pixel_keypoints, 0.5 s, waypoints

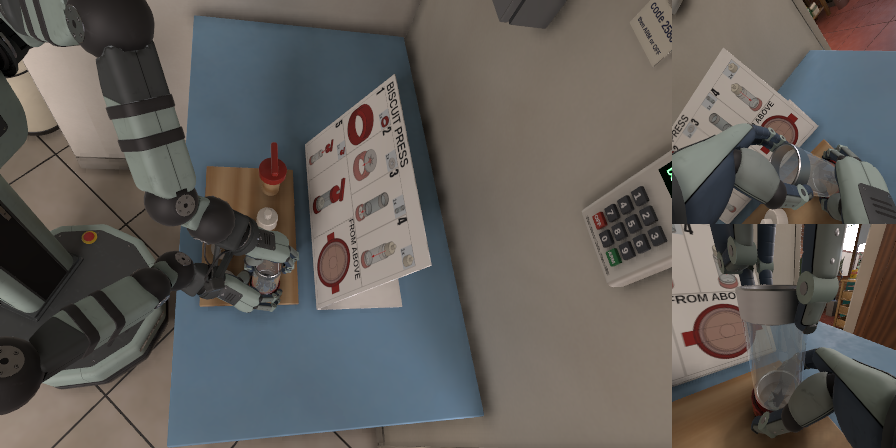R -142 124 921, 41 -12 90, 66 73 -20, 55, tips 12 1 105, 20 68 106, 6 70 105, -8 36 47. L -125 79 828, -21 43 88, -97 2 -24, 50, tips 13 -8 104, 20 -70 105, 5 -70 105, -9 -34 55. Base. Camera 917, 20 -43 -88

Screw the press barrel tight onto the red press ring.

R395611501421571499440604502t503532497i498483497m499485497r500500500 L436526499420550514440577486t502463490i498519497m500517496r500500497 B500500500
